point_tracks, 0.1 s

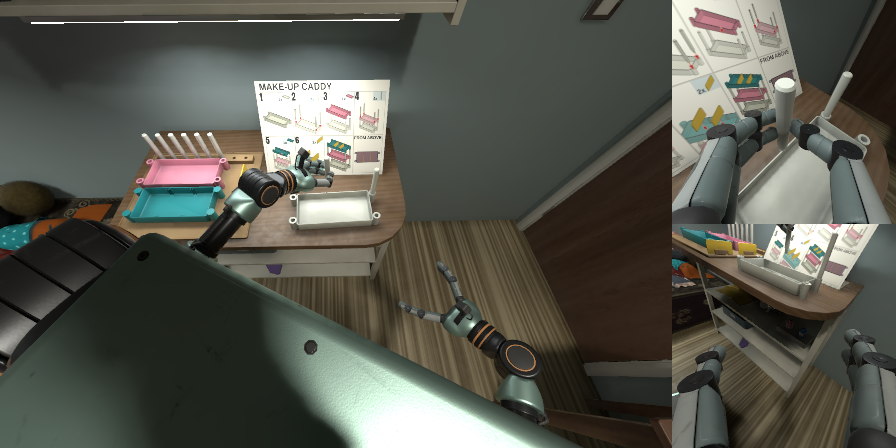R 233 167 648, -54 -47 69, 74 -66 13, 126, tips 0 -75 146, 12 74 147, -12 74 147. L -29 -152 714, 60 -31 74, 73 59 -35, 10, tips 0 14 145, 12 -13 146, -12 -13 147. Base. Camera 678, 0 -52 -86
0: (463.3, 319.1, 0.565)
1: (403.1, 304.8, 0.639)
2: (441.0, 266.8, 0.658)
3: (0.000, -0.075, 0.146)
4: (0.012, 0.074, 0.147)
5: (-0.012, 0.074, 0.147)
10: (295.9, 178.3, 0.626)
11: (328.9, 173.9, 0.709)
12: (321.7, 168.7, 0.719)
13: (0.000, 0.014, 0.145)
14: (0.012, -0.013, 0.146)
15: (-0.012, -0.013, 0.147)
base: (0.000, 0.000, 0.000)

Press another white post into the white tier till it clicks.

0: (463.2, 319.1, 0.565)
1: (403.0, 304.8, 0.639)
2: (440.9, 266.8, 0.658)
10: (310.1, 182.0, 0.623)
11: (344.2, 180.2, 0.700)
12: (340.0, 176.0, 0.708)
13: (0.000, 0.002, 0.140)
14: (0.012, -0.005, 0.143)
15: (-0.012, -0.003, 0.143)
